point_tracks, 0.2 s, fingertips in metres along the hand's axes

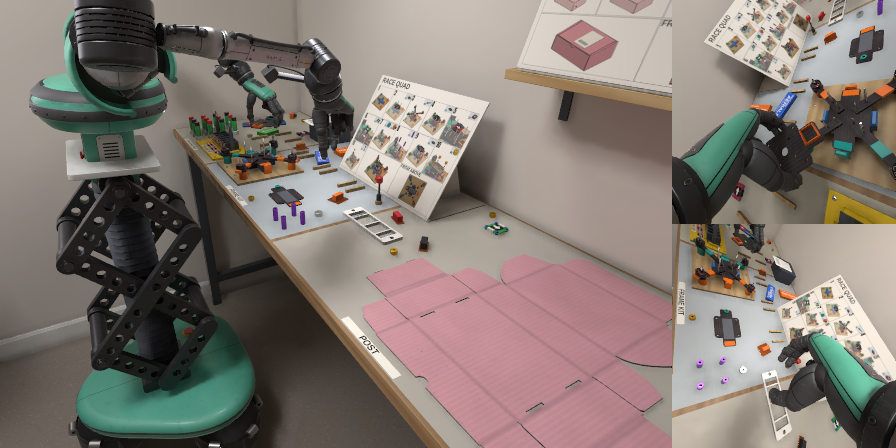R -19 -165 968, 1 88 47, 20 -47 86, 44, tips 15 17 124, 23 76 126, 6 76 125, -10 40 66, -21 39 60. L -231 -327 1435, 2 87 48, -95 -13 28, 71, tips 15 -4 124, 24 -90 125, 6 -90 125, -10 -43 56, -22 -42 51. Base. Camera 494, -1 -88 -47
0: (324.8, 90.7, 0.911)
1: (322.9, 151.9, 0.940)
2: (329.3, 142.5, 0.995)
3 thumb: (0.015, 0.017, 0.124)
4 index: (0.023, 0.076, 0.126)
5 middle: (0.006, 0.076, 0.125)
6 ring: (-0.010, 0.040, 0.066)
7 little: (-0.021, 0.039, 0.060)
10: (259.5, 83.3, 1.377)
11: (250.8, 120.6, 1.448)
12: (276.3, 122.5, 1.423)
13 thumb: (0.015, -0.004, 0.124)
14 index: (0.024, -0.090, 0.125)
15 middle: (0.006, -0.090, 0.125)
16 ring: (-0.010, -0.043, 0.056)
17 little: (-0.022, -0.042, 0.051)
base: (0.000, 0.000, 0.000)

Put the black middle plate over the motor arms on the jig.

0: (324.8, 90.9, 0.911)
1: (322.9, 152.2, 0.940)
2: (329.4, 142.7, 0.996)
10: (256.6, 83.1, 1.339)
11: (249.0, 122.4, 1.400)
12: (272.9, 122.1, 1.395)
13 thumb: (0.015, -0.017, 0.124)
14 index: (0.024, -0.085, 0.125)
15 middle: (0.006, -0.083, 0.124)
17 little: (-0.021, -0.042, 0.051)
